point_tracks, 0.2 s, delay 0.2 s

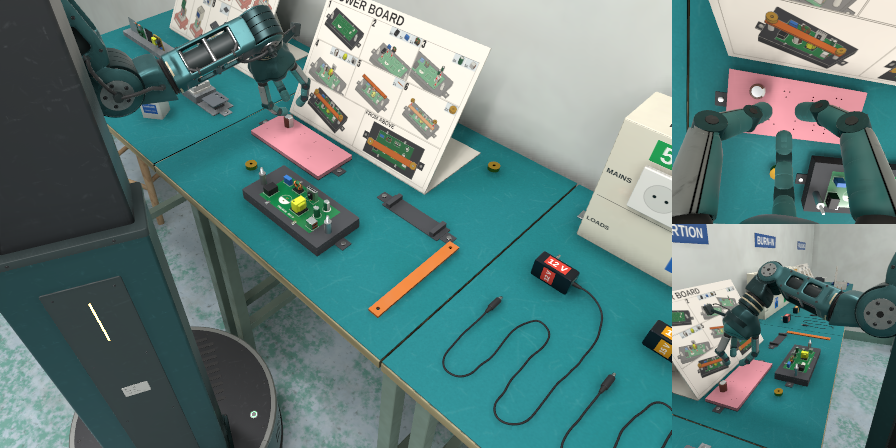R -101 -263 1186, 26 54 80, 41 69 -59, 28, tips 0 -23 153, 19 11 153, -19 11 153. Base. Camera 754, -2 -71 -71
0: (268.1, 57.3, 1.090)
1: (284.1, 94.5, 1.200)
2: (292.2, 106.9, 1.172)
3: (0.000, -0.023, 0.153)
4: (0.019, 0.011, 0.153)
5: (-0.019, 0.011, 0.153)
base: (0.000, 0.000, 0.000)

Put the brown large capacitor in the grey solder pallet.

0: (279.3, 55.8, 1.145)
1: (289.2, 98.0, 1.249)
2: (283.7, 110.6, 1.217)
4: (0.018, 0.010, 0.152)
